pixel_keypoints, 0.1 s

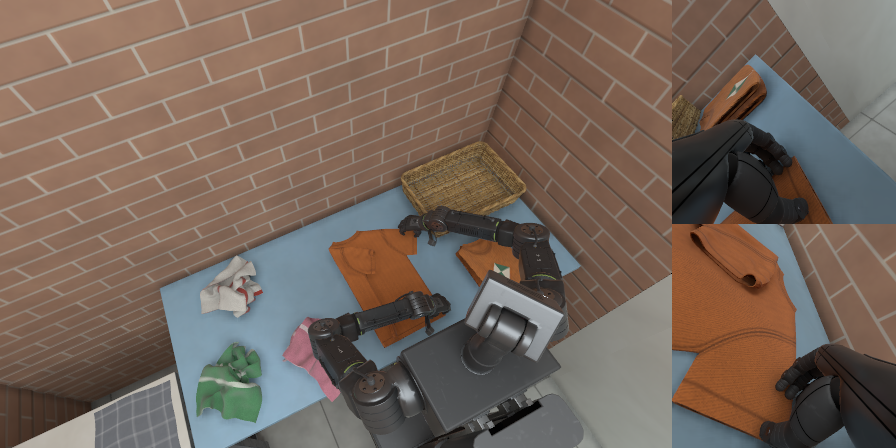R 286 39 1496, 12 40 91, -94 -26 24, 33, tips 13 17 104, 18 62 106, 3 62 105, -10 63 102, -23 64 92. L 350 310 1326, 7 52 85, -91 39 -16, 33, tips 13 -16 104, 18 -62 105, 4 -62 105, -11 -63 102, -23 -64 91. Base. Camera 1328, -7 -52 -85

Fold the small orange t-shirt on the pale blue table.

R574495503580517501565511503t500500500i500500500l500500500 L605615502592638501607627503t500499500i500500500m500500500l500500500 B500500500
